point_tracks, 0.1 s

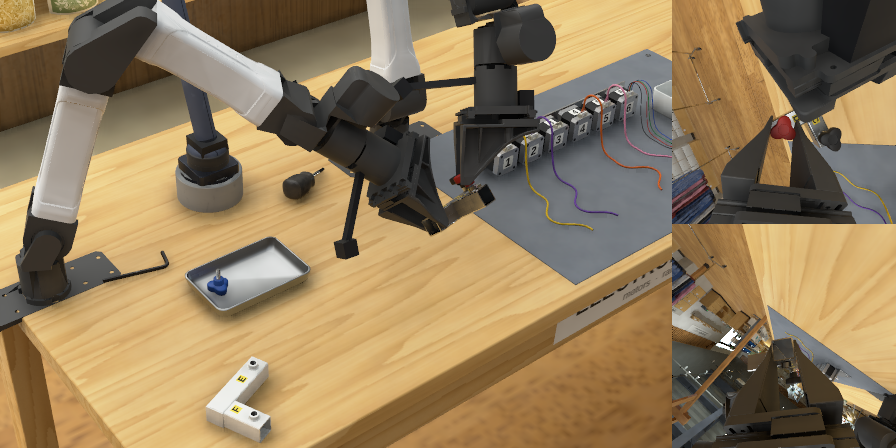R 131 0 1488, 80 42 43, -57 29 77, 25. L 168 -63 1480, 1 100 4, -6 -4 100, 29. Camera 986, 2 -80 -60
0: (362.1, 183.8, 1.436)
1: (444.2, 217.7, 1.471)
2: (422.9, 227.5, 1.505)
10: (461.5, 84.3, 1.475)
11: (459.2, 175.5, 1.505)
12: (465.6, 175.4, 1.456)

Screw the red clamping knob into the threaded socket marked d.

0: (362.2, 183.6, 1.436)
1: (442.1, 218.5, 1.474)
2: (425.6, 226.2, 1.501)
10: (462.2, 84.1, 1.451)
11: (466.1, 171.2, 1.502)
12: (459.2, 178.4, 1.460)
